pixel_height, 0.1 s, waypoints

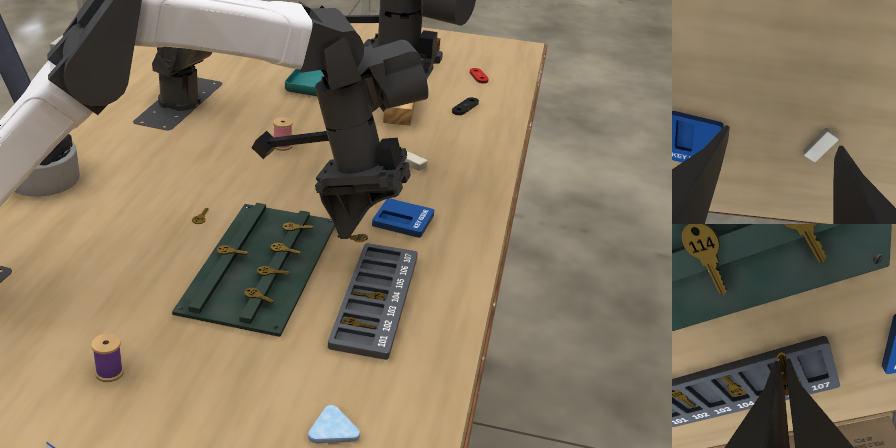R 34 635 968, 28 96 -9, 35 -1 94, 5. L 62 567 1189, 1 100 -1, 31 0 95, 75. Camera 684, 2 54 84, 100 -4 0

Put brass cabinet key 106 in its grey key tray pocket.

R353237041501503502497 L363102116
